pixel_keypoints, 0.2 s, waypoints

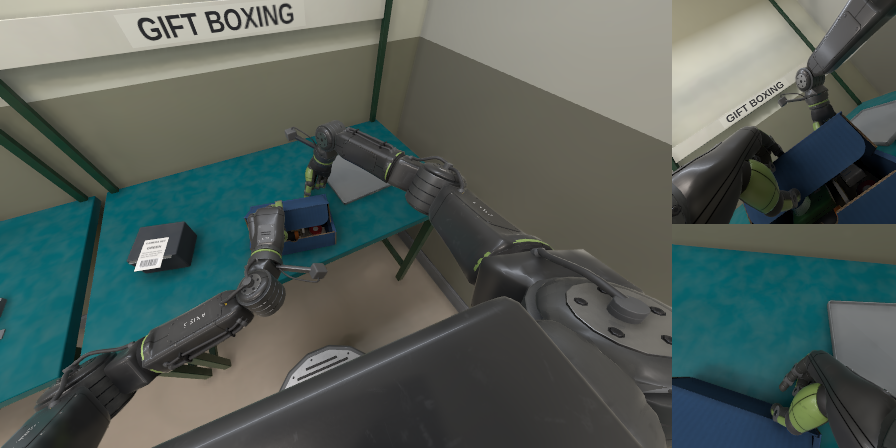R -97 -94 733, -30 90 32, -12 -37 92, 9, tips 15 30 124, 15 64 125, 7 43 74, -10 41 66, -22 40 59. L -138 -12 568, -8 -14 99, 8 99 15, 28, tips 14 -18 125, 15 -77 125, 6 -44 74, -10 -41 66, -21 -39 60. Base. Head -20 53. Camera 586, 0 -59 -80

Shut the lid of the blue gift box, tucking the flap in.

R479403500470459493470454505t499495501i500500500m500500500r500500500l500500499 L437508521447509516446486519t502499500i500501500m500500500r500500499l500500500 B500500500
